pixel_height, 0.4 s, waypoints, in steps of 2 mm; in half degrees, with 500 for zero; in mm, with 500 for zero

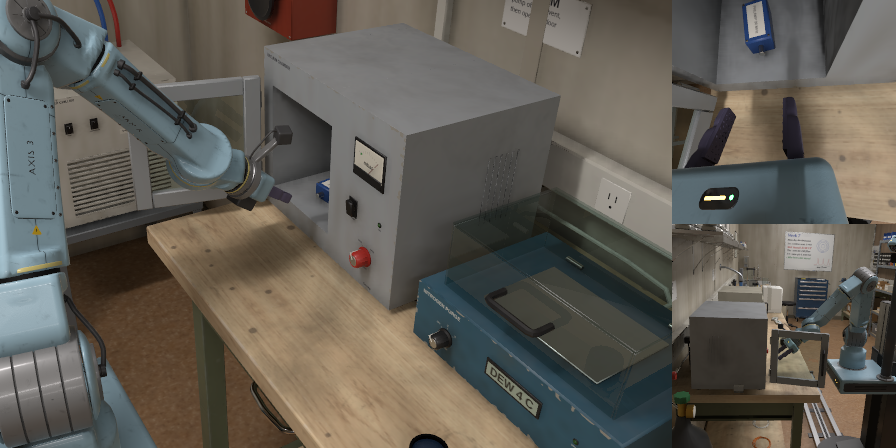R -64 631 1090, 60 61 52, 65 0 -76, 59. Camera 1646, 2 53 85, 100 -4 0

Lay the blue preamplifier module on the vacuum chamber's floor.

R278193510499500500500
